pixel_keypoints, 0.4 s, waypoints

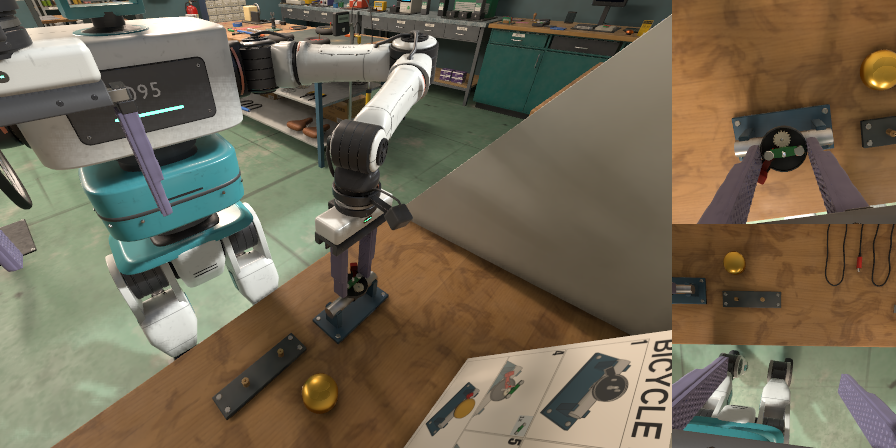R -257 2 333, 1 77 63, -79 39 -47, 128. L 30 100 573, 0 78 63, -70 45 -55, 53. Base. Camera 529, -1 -78 -63

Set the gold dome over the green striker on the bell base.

R186333500 L519493467503589473529558469 B499500500
